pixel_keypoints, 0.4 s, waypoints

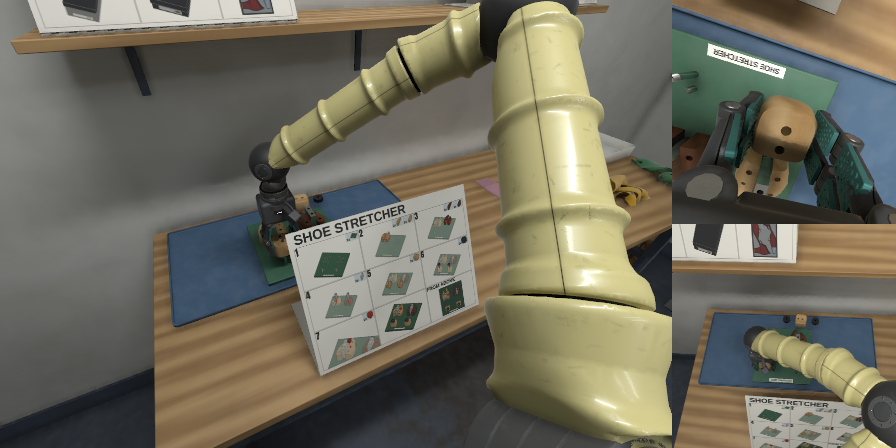R -140 48 801, 0 77 64, -90 27 -33, 53. Base. Head -31 39. Camera 639, 0 -77 -63

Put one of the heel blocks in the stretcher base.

R441478514458527510435538514 B500500500
